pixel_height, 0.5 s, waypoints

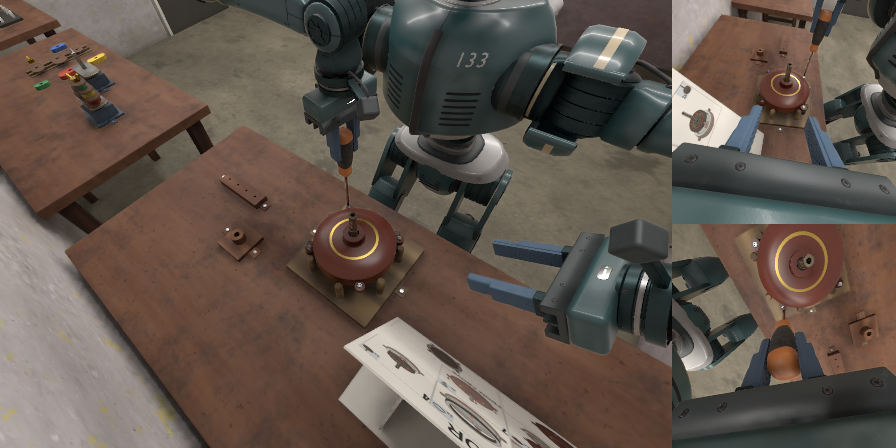R -16 377 424, -1 100 1, -78 0 -63, 29. L 162 351 171, -64 54 55, 68 7 73, 54. Base. Camera 623, -7 82 57, 100 8 0

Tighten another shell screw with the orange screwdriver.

R343148246500359500472 L492265272 B500500500
